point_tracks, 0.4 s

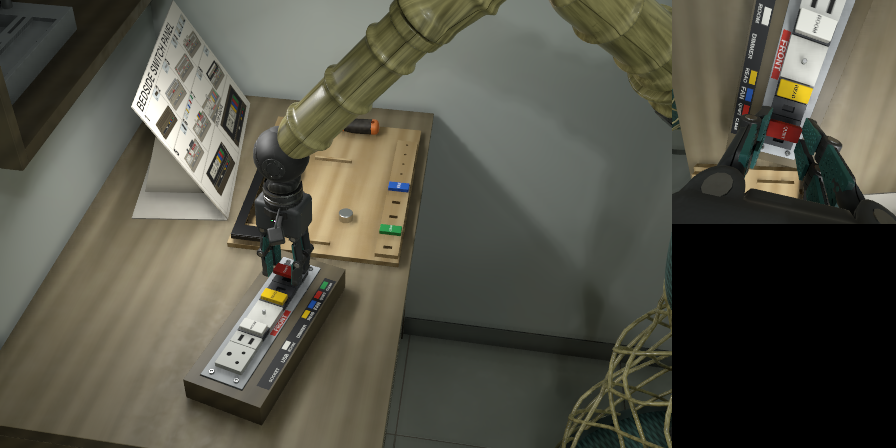R -86 69 1438, -1 76 65, -92 -26 30, 41. Base. Camera 1868, 0 -76 -65
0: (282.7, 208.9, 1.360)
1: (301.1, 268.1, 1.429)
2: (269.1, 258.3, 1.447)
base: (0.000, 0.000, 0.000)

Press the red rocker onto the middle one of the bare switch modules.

0: (283.3, 210.6, 1.363)
1: (299.0, 268.8, 1.433)
2: (272.0, 260.5, 1.448)
